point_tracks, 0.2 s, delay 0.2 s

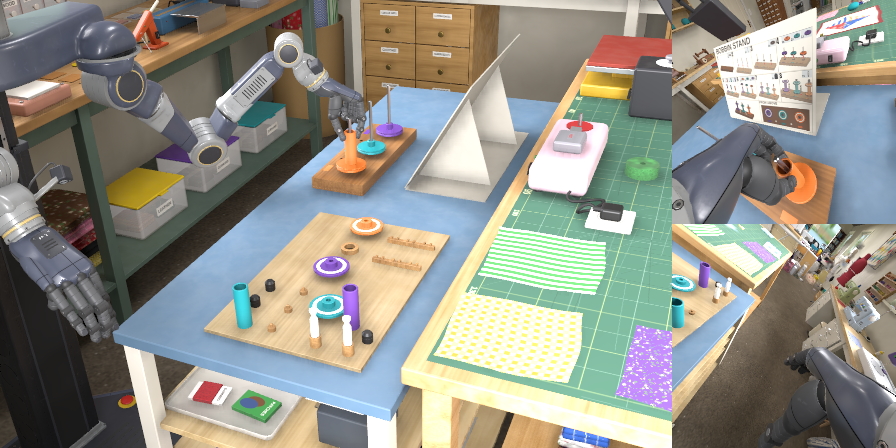R -369 130 1121, 5 87 48, 85 22 -48, 96, tips 15 -12 123, 21 106 124, 4 106 125, -13 107 122, -28 104 102. L 33 -208 1788, 13 96 26, -94 20 -28, 10, tips 15 -29 124, 15 -64 125, 7 -45 63, -10 -42 56, -22 -42 51. Base. Camera 808, -5 -87 -48
0: (61.9, 241.2, 1.063)
1: (53.0, 301.9, 1.149)
2: (108.4, 324.0, 1.093)
3: (0.015, -0.012, 0.123)
4: (0.021, 0.106, 0.124)
5: (0.004, 0.106, 0.125)
6: (-0.013, 0.107, 0.122)
7: (-0.028, 0.104, 0.102)
10: (342.7, 80.9, 1.757)
11: (343.1, 134.2, 1.784)
12: (355.3, 132.0, 1.792)
13: (0.015, -0.029, 0.124)
14: (0.015, -0.064, 0.125)
15: (0.007, -0.045, 0.063)
16: (-0.010, -0.042, 0.056)
17: (-0.022, -0.042, 0.051)
base: (0.000, 0.000, 0.000)

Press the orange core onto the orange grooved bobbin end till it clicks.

0: (61.5, 241.2, 1.063)
1: (52.7, 302.0, 1.149)
2: (108.1, 323.9, 1.093)
10: (342.6, 80.8, 1.757)
11: (345.1, 133.7, 1.785)
12: (353.2, 132.3, 1.791)
13: (0.017, -0.052, 0.116)
14: (0.019, -0.042, 0.117)
17: (-0.021, -0.041, 0.051)
